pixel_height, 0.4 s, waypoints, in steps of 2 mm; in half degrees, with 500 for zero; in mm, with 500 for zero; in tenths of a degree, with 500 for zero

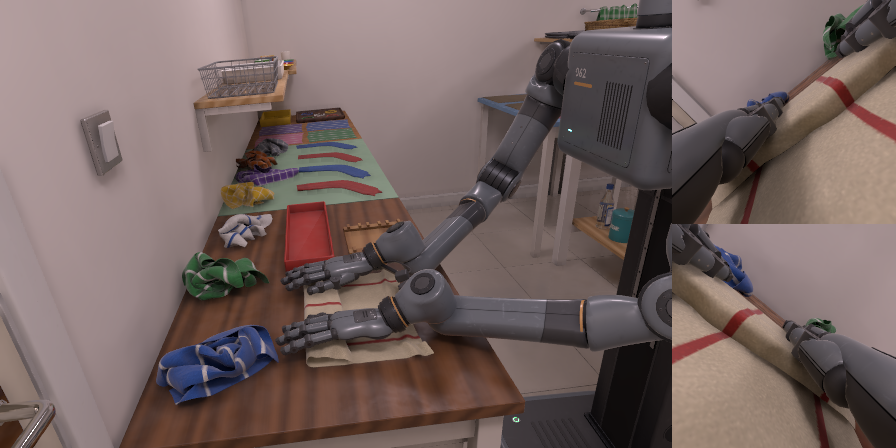R -64 558 820, -44 90 -4, -89 -44 -8, 28, tips 58 103 74, 33 142 96, 6 153 101, -22 144 97. L -52 558 638, -44 90 -4, 89 44 7, 28, tips 57 -103 74, 34 -144 95, 6 -152 101, -22 -144 97. Base. Camera 1325, -3 41 91, 100 8 0

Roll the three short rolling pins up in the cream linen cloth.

R332302383501500500501t498500500i500500500m500500500r500499501 L338357383500500500500t501500500i500500500m500499500r500500500
